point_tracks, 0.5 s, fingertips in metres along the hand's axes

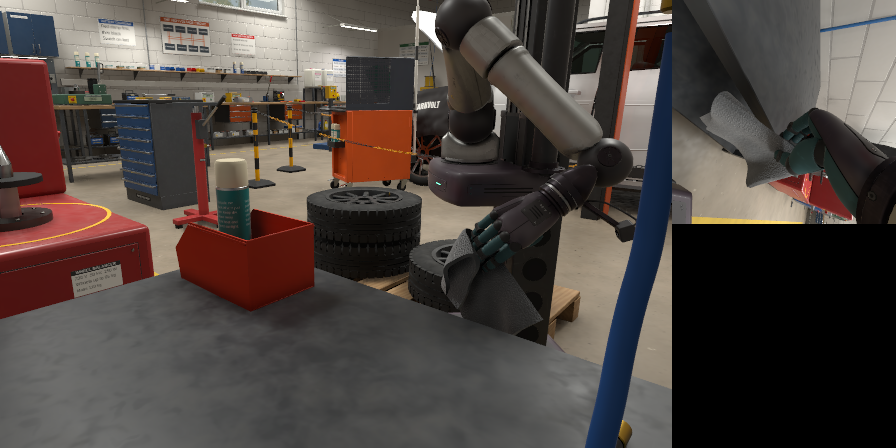R 260 65 798, -42 59 69, -72 24 -65, 0, tips 16 40 124, 22 55 125, 4 54 125, -13 51 122, -28 51 109. Camera 346, 0 -97 -26
0: (538.1, 219.2, 0.715)
1: (490.3, 259.1, 0.804)
2: (484.3, 262.6, 0.792)
3 thumb: (0.016, 0.040, 0.124)
4 index: (0.022, 0.055, 0.125)
5 middle: (0.004, 0.054, 0.125)
6 ring: (-0.013, 0.051, 0.122)
7 little: (-0.028, 0.051, 0.109)

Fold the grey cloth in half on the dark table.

0: (529.6, 216.4, 0.644)
1: (486.3, 262.3, 0.737)
2: (478.6, 266.4, 0.726)
3 thumb: (0.018, 0.058, 0.116)
4 index: (0.020, 0.045, 0.121)
5 middle: (0.005, 0.049, 0.123)
6 ring: (-0.012, 0.050, 0.122)
7 little: (-0.028, 0.052, 0.109)
